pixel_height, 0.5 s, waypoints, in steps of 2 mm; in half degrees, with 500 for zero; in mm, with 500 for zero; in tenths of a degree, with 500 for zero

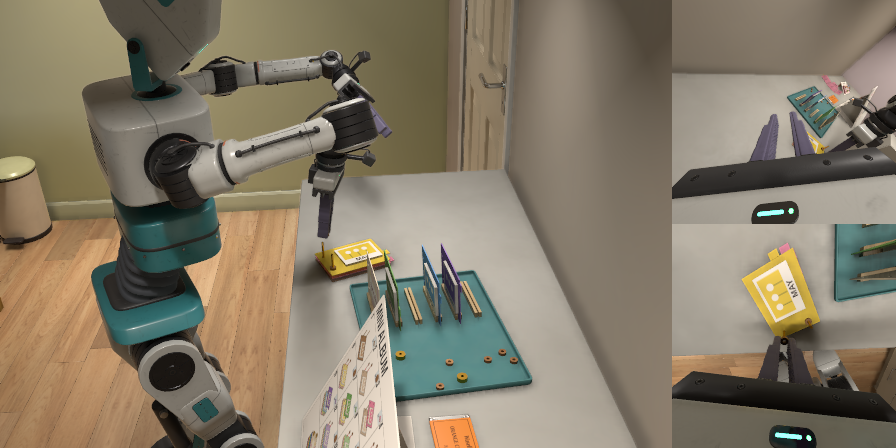R -76 847 1496, -14 99 3, -20 0 -98, 14. L 81 711 1758, 49 46 -74, -43 -61 -66, 22. Base. Camera 1761, -3 49 87, 100 6 0

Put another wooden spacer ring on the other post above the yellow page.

R322231454500500500486 L382129525500500500500
